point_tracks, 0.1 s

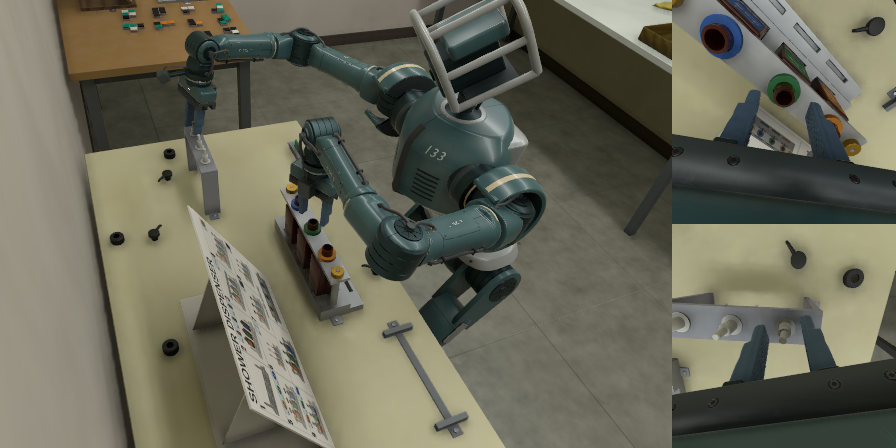R -366 -251 1407, -25 78 58, -62 -58 53, 35. L -48 -22 1197, -10 72 68, 80 47 -38, 49. Base. Camera 995, 9 -72 -69
0: (197.0, 81.5, 1.338)
1: (197.4, 130.2, 1.393)
2: (187.2, 119.8, 1.421)
10: (317.0, 169.3, 1.115)
11: (325.2, 220.2, 1.184)
12: (300.7, 205.6, 1.211)
base: (0.000, 0.000, 0.000)

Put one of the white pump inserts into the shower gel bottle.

0: (197.3, 84.4, 1.344)
1: (197.7, 132.8, 1.398)
2: (187.5, 122.4, 1.427)
10: (316.9, 169.3, 1.115)
11: (325.2, 220.2, 1.184)
12: (300.7, 205.7, 1.211)
